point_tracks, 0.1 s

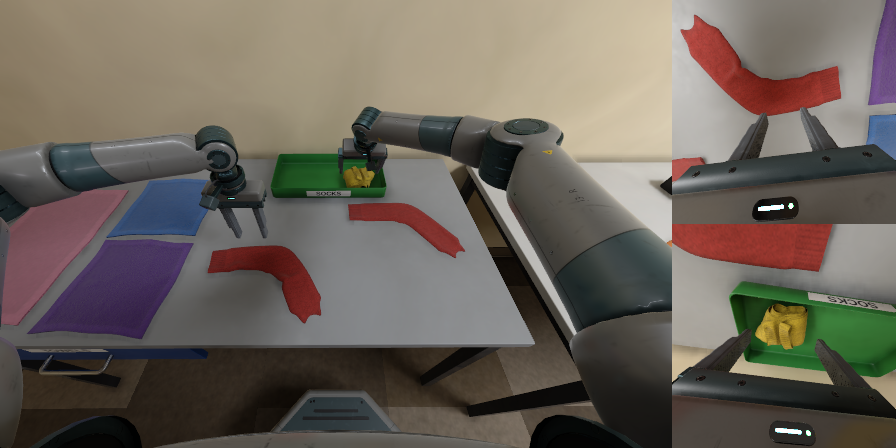R 84 -198 883, 0 22 98, -100 0 0, 119. L -232 23 670, 0 65 76, -100 0 0, 61. Base. Head 0 49. Camera 1423, 0 -66 -75
0: (361.8, 151.7, 0.766)
1: (377.4, 168.6, 0.883)
2: (339.0, 168.4, 0.883)
10: (237.3, 199.9, 0.579)
11: (235.9, 231.6, 0.670)
12: (265.2, 231.5, 0.670)
base: (0.000, 0.000, 0.000)
head: (-0.001, 0.851)

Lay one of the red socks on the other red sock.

0: (362.9, 146.8, 0.743)
1: (378.7, 164.9, 0.860)
2: (339.3, 164.7, 0.859)
10: (237.3, 199.9, 0.579)
11: (235.9, 231.5, 0.670)
12: (265.3, 231.5, 0.670)
